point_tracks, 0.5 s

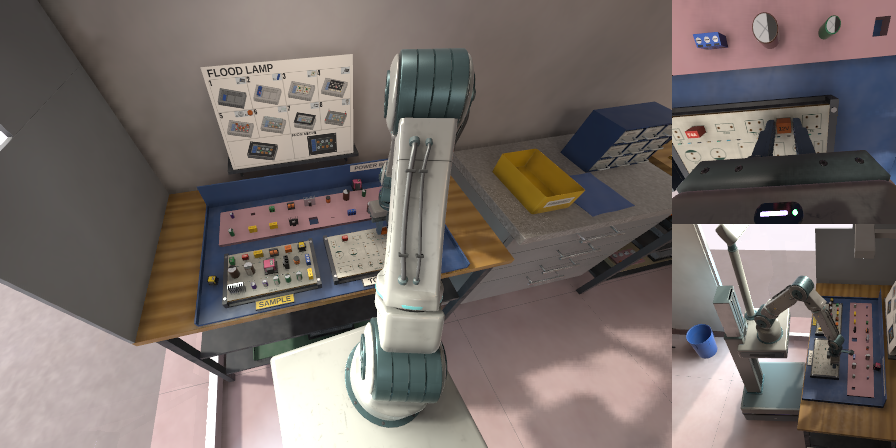R 155 17 859, 0 63 77, 97 -18 14, 25. Base. Head -18 51. Camera 1530, 0 -63 -78
0: (388.8, 202.4, 0.766)
1: (376.4, 229.5, 0.856)
2: (389.6, 227.0, 0.862)
base: (0.000, 0.000, 0.000)
head: (-0.312, 0.890)

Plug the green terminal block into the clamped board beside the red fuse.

0: (382.7, 193.6, 0.747)
1: (371.0, 222.6, 0.836)
2: (384.0, 219.3, 0.844)
head: (-0.310, 0.890)
